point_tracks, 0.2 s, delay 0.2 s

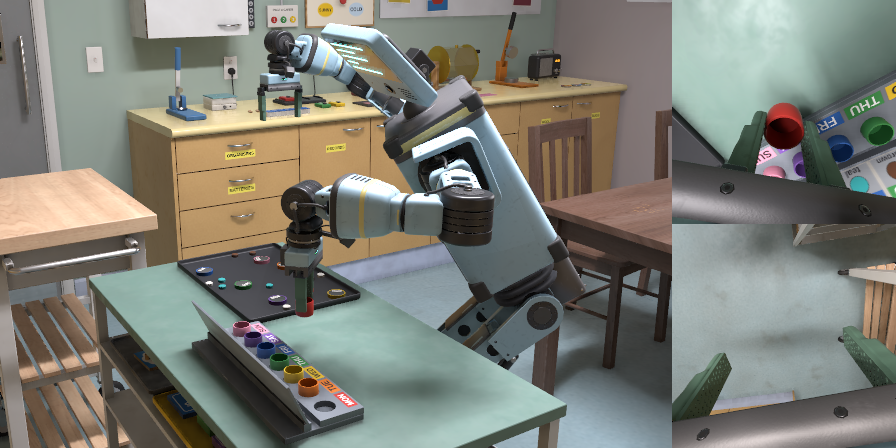R -164 -322 2298, -1 96 29, -80 17 -57, 110. L -63 154 1546, -1 96 30, -24 29 -93, 35. Base. Camera 702, 0 -96 -29
0: (278.9, 72.6, 2.263)
1: (297.8, 111.9, 2.335)
2: (260.7, 115.8, 2.261)
10: (303.3, 243.3, 1.511)
11: (299.7, 305.8, 1.521)
12: (307.2, 295.4, 1.572)
base: (0.000, 0.000, 0.000)

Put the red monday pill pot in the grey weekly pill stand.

0: (278.9, 72.6, 2.263)
1: (297.8, 111.8, 2.335)
2: (260.7, 115.8, 2.261)
10: (310.2, 262.8, 1.412)
11: (306.6, 329.1, 1.424)
12: (313.7, 318.3, 1.470)
